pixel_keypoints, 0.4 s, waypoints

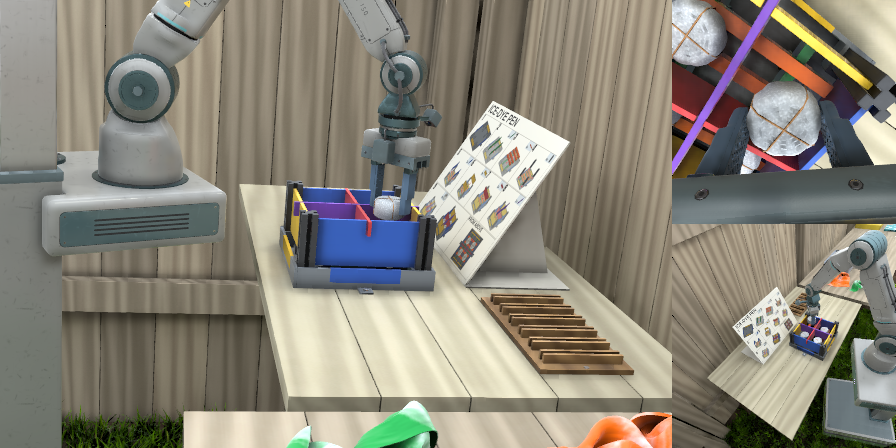R 93 -35 1630, -9 96 28, 76 25 -61, 52. Base. Camera 544, 8 -96 -28

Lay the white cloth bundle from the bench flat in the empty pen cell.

R557403507536497505565510509
